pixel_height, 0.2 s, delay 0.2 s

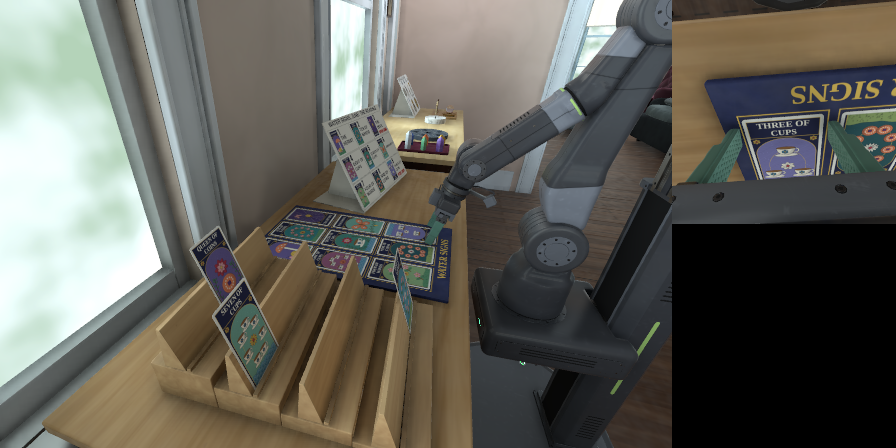R 260 443 770, -29 95 10, -31 0 -95, 87. Base. Camera 467, 0 48 88, 100 0 0

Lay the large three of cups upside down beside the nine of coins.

R431225040500500500523 B500500500
